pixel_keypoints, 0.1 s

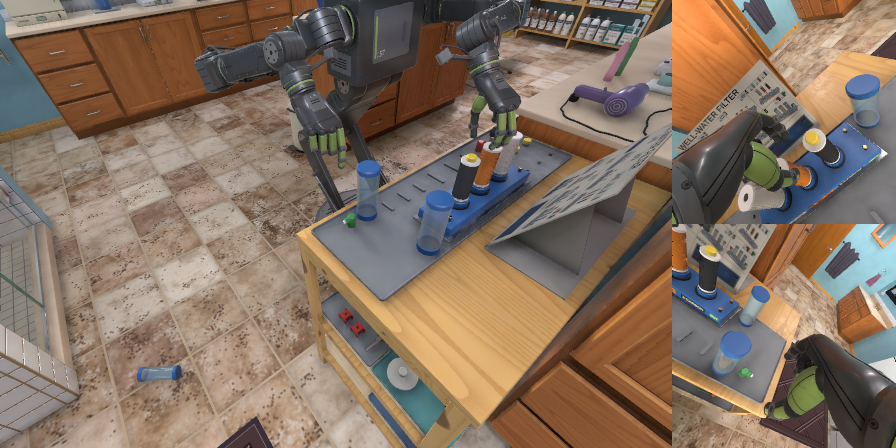R -17 -156 706, 5 71 70, 61 53 -58, 52, tips 15 1 124, 15 92 126, 6 44 75, -10 40 66, -22 39 60. L 346 -200 731, 5 75 66, -47 -57 68, 47, tips 15 -16 124, 24 -78 125, 6 -78 125, -10 -40 64, -21 -40 57. Base. Camera 1379, -3 -71 -70

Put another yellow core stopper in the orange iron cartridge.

R489317500482385503502406497t500500500m500500501r500500499l500500500 L672283544645352541669369538t500500500i500500501m500500500r500500501l500500502 B500500500
